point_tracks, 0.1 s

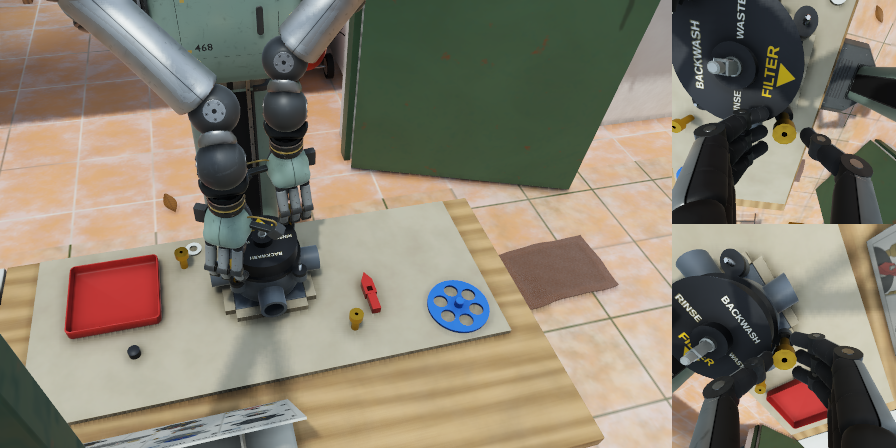R -181 69 985, -5 67 74, -21 71 -67, 22, tips 0 -20 145, 23 16 146, 0 20 147, -23 16 146. L -94 -35 1085, -4 67 74, -37 -70 62, 37, tips 0 28 145, 23 -26 146, 0 -27 147, -23 -26 147. Base. Camera 930, 4 -68 -73
0: (227.6, 215.7, 0.897)
1: (237.8, 252.8, 0.999)
2: (229.9, 270.6, 0.971)
3: (0.000, -0.020, 0.145)
4: (0.023, 0.016, 0.146)
5: (0.000, 0.020, 0.147)
6: (-0.023, 0.016, 0.146)
10: (285.8, 159.2, 0.997)
11: (282.8, 195.8, 1.103)
12: (291.9, 215.4, 1.068)
13: (0.000, 0.028, 0.145)
14: (0.023, -0.026, 0.146)
15: (0.000, -0.027, 0.147)
16: (-0.023, -0.026, 0.147)
base: (0.000, 0.000, 0.000)

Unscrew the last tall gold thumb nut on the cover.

0: (226.5, 216.0, 0.896)
1: (236.7, 253.2, 0.998)
2: (228.6, 270.9, 0.971)
3: (0.000, -0.021, 0.145)
5: (0.000, 0.021, 0.147)
10: (285.0, 159.2, 0.996)
11: (282.9, 197.6, 1.099)
12: (290.3, 213.4, 1.071)
13: (0.000, 0.022, 0.145)
14: (0.023, -0.021, 0.146)
15: (0.000, -0.021, 0.147)
16: (-0.023, -0.020, 0.147)
